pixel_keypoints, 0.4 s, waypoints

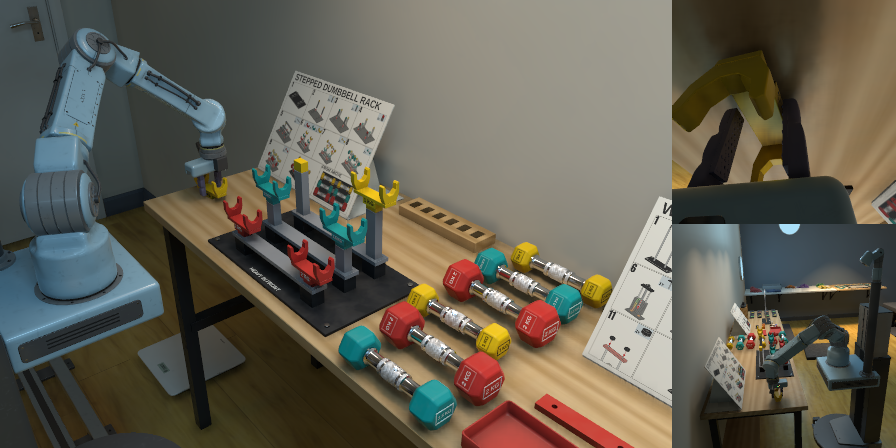R -321 -102 1732, 2 88 47, 73 -33 60, 38. Base. Camera 745, -2 -88 -47

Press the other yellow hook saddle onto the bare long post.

R376384501372451501389442501 B500500500
